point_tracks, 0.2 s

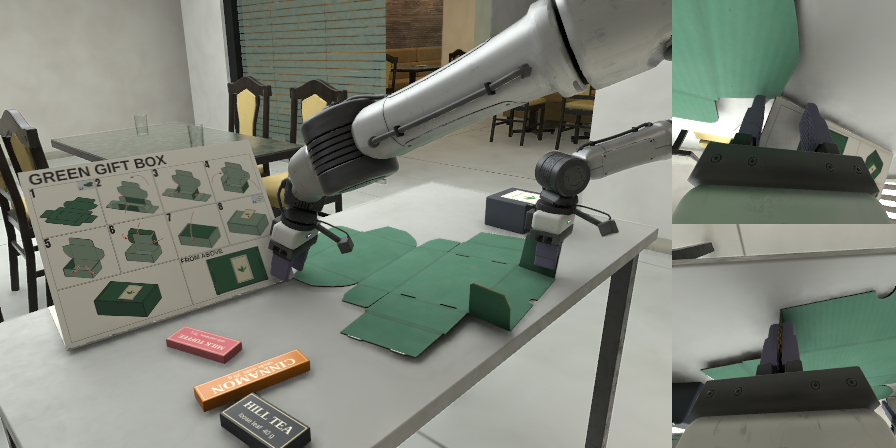R 411 71 1030, -4 95 32, -62 23 -75, 2. L -96 85 1045, -24 86 45, -47 30 -83, 44. Base. Camera 458, -3 -94 -33
0: (556.1, 200.2, 0.992)
1: (547.5, 257.7, 1.038)
2: (543.8, 260.9, 1.021)
10: (299.3, 213.4, 0.991)
11: (277.6, 272.3, 1.018)
12: (295.3, 260.2, 1.071)
base: (0.000, 0.000, 0.000)

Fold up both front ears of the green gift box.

0: (561.4, 204.0, 0.994)
1: (556.3, 260.7, 1.042)
2: (552.3, 264.4, 1.025)
10: (291.6, 217.9, 0.985)
11: (270.2, 276.9, 1.013)
12: (287.5, 264.4, 1.066)
